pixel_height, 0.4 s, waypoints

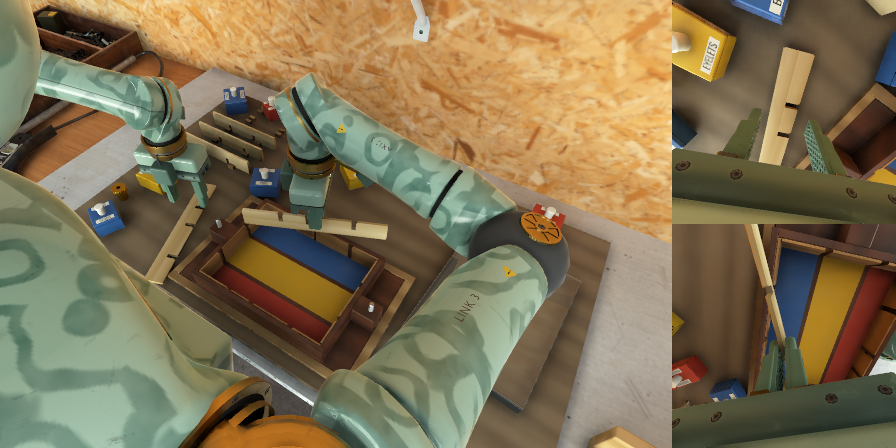R -32 520 431, 0 100 0, -15 0 -99, 5. L -280 583 537, 0 100 0, 98 0 -21, 51. Base. Camera 639, 0 78 63, 100 0 0

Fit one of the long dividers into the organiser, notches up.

R301236102499547500495 L187196056 B500500500
